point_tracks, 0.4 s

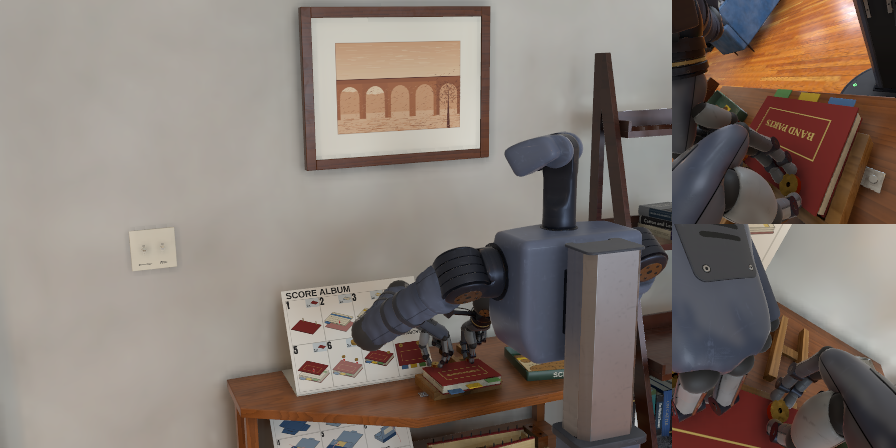R 388 384 2117, 2 98 20, -9 -20 98, 17, tips 14 29 124, 24 60 126, 6 61 125, -10 42 56, -22 41 51. L 283 394 2084, 4 98 20, -95 -3 30, 17, tips 15 -30 124, 24 -63 125, 6 -63 125, -10 -43 55, -22 -42 51. Base. Camera 886, -3 -98 -20
0: (469.1, 316.0, 2.093)
1: (470.3, 357.8, 2.099)
2: (466.8, 352.9, 2.136)
3: (0.014, 0.029, 0.124)
4: (0.024, 0.060, 0.126)
5: (0.006, 0.061, 0.125)
6: (-0.010, 0.042, 0.056)
7: (-0.022, 0.041, 0.051)
10: (433.8, 320.8, 2.060)
11: (427.7, 360.3, 2.089)
12: (440.7, 361.3, 2.078)
13: (0.015, -0.030, 0.124)
14: (0.024, -0.063, 0.125)
15: (0.006, -0.063, 0.125)
16: (-0.010, -0.043, 0.055)
17: (-0.022, -0.042, 0.051)
base: (0.000, 0.000, 0.000)

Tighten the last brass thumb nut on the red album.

0: (468.7, 315.9, 2.092)
1: (469.6, 356.7, 2.106)
2: (467.6, 353.8, 2.127)
3: (0.017, 0.038, 0.122)
4: (0.022, 0.055, 0.124)
5: (0.006, 0.057, 0.123)
6: (-0.010, 0.044, 0.056)
7: (-0.021, 0.041, 0.052)
10: (433.8, 320.5, 2.059)
11: (430.2, 360.2, 2.087)
12: (438.0, 360.8, 2.081)
13: (0.014, -0.041, 0.121)
14: (0.023, -0.056, 0.124)
15: (0.006, -0.059, 0.123)
17: (-0.022, -0.042, 0.050)
